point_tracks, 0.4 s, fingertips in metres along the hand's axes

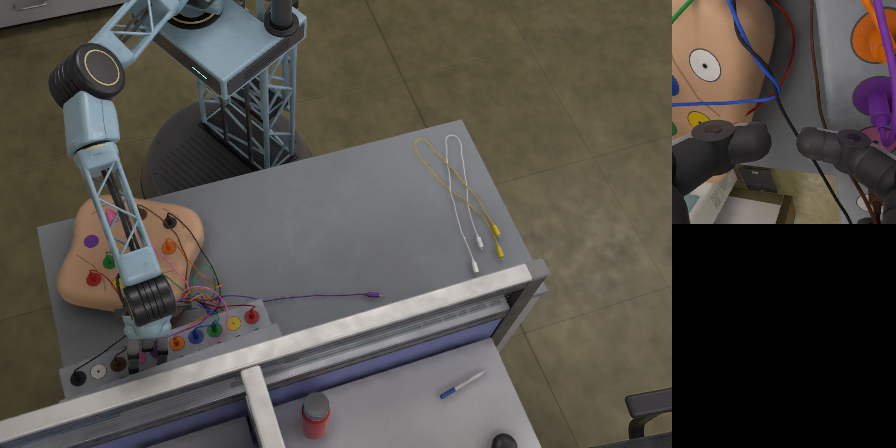R -426 213 1755, -26 24 93, 11 97 -22, 16, tips 0 -21 158, 30 120 162, 0 19 160, -30 125 157. Base. Camera 1811, 6 -48 -88
0: (145.9, 311.0, 1.643)
1: (143.5, 310.4, 1.759)
2: (144.3, 326.6, 1.751)
3 thumb: (0.000, -0.021, 0.158)
4 index: (0.030, 0.120, 0.162)
5 middle: (0.000, 0.019, 0.160)
6 ring: (-0.030, 0.125, 0.157)
base: (0.000, 0.000, 0.000)

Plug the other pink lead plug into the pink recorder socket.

0: (140.4, 306.0, 1.649)
1: (138.4, 305.6, 1.765)
2: (139.3, 321.8, 1.757)
4 index: (0.030, 0.129, 0.152)
5 middle: (0.000, 0.019, 0.161)
6 ring: (-0.030, 0.124, 0.157)
